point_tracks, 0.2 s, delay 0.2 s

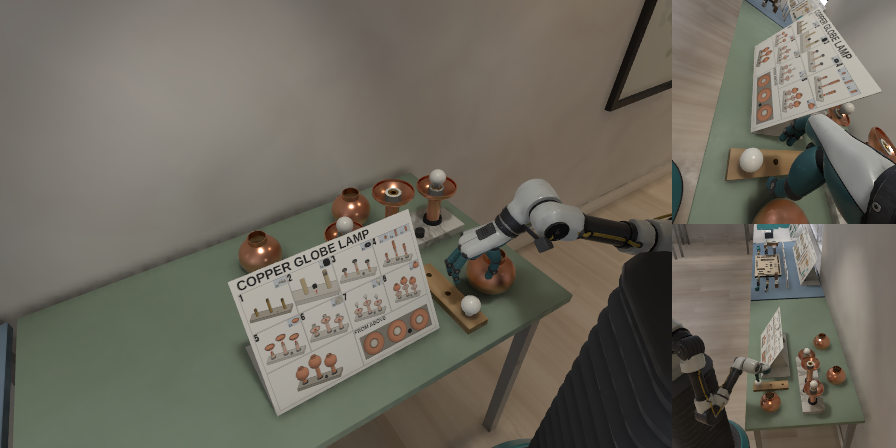R 312 117 980, 5 77 64, -100 5 2, 58, tips 15 11 124, 23 83 126, 7 83 125, -10 40 66, -21 39 60. Base. Camera 857, -5 -77 -64
0: (480.3, 234.9, 0.903)
1: (488.5, 273.6, 0.979)
2: (454.3, 275.0, 0.981)
3: (0.015, 0.011, 0.124)
4: (0.023, 0.083, 0.126)
5: (0.007, 0.083, 0.125)
6: (-0.010, 0.040, 0.066)
7: (-0.021, 0.039, 0.060)
base: (0.000, 0.000, 0.000)

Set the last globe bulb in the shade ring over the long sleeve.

0: (483.1, 252.3, 0.900)
1: (490.3, 288.0, 0.980)
2: (457.7, 293.6, 0.971)
3: (0.015, 0.010, 0.124)
7: (-0.021, 0.040, 0.059)
